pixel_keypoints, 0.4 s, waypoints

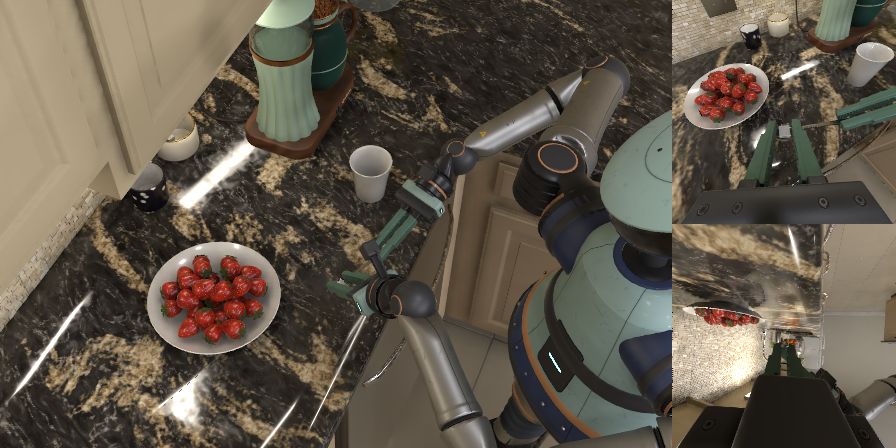R 75 50 1593, -64 76 -12, 72 55 -43, 7. L 9 100 1542, -47 -8 88, 78 -51 37, 22. Camera 2330, -2 -61 -80

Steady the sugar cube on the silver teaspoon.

R583465500537536499545545501 L578665409
